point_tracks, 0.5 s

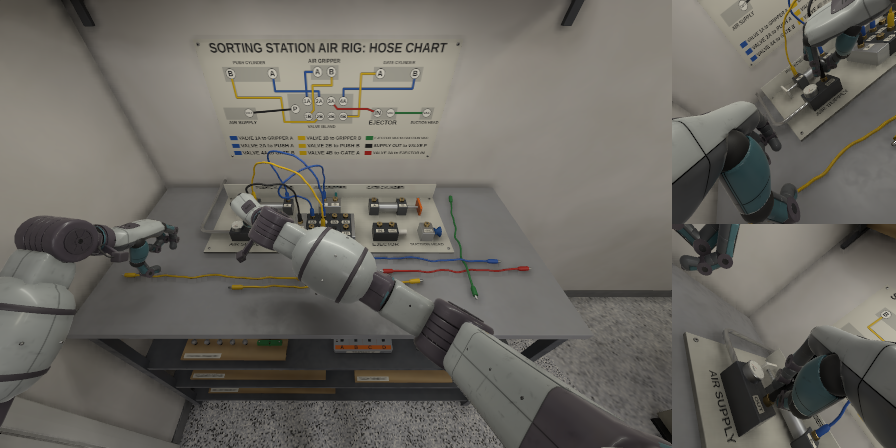R -261 -19 841, -9 20 98, -66 -75 9, 0, tips 18 48 153, 34 69 157, 10 60 153. L -466 93 726, 1 67 74, -16 73 -66, 35, tips 23 -20 140, 23 -96 141, 8 -54 93. Base. Head 0 45. Camera 667, 0 -71 -70
0: (243.0, 207.2, 0.724)
1: (254.4, 219.4, 0.840)
2: (250.5, 214.7, 0.842)
3: (0.018, 0.048, 0.153)
4: (0.034, 0.069, 0.157)
5: (0.010, 0.060, 0.153)
10: (140.2, 228.4, 0.637)
11: (158.4, 265.6, 0.708)
12: (170.2, 249.2, 0.744)
13: (0.023, -0.020, 0.140)
14: (0.023, -0.096, 0.141)
15: (0.008, -0.054, 0.093)
base: (0.000, 0.000, 0.000)
head: (-0.001, 0.785)

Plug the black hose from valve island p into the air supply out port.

0: (243.2, 206.3, 0.727)
1: (254.7, 218.8, 0.843)
2: (250.8, 214.1, 0.845)
3: (0.023, 0.060, 0.148)
4: (0.033, 0.064, 0.154)
5: (0.009, 0.062, 0.151)
10: (140.5, 227.5, 0.640)
11: (159.5, 263.5, 0.713)
12: (169.5, 249.6, 0.744)
13: (0.024, -0.027, 0.133)
14: (0.025, -0.090, 0.135)
